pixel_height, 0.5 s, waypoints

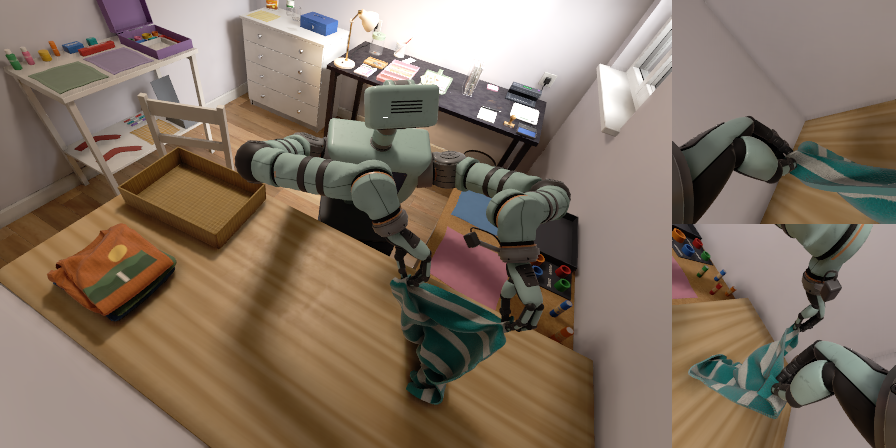R 206 522 333, 3 96 -27, 88 -15 -44, 1, tips 12 35 103, 13 50 105, 3 49 104. L 386 522 251, -4 95 -30, -31 27 91, 0, tips 13 -37 103, 17 -50 105, 4 -48 104. Base. Camera 794, 9 75 66, 99 -12 0

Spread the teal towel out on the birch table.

R386269317488490507499t504522489i503484494m501496498 L492291318491475507500t503480490i500516493m500507496 B500500500
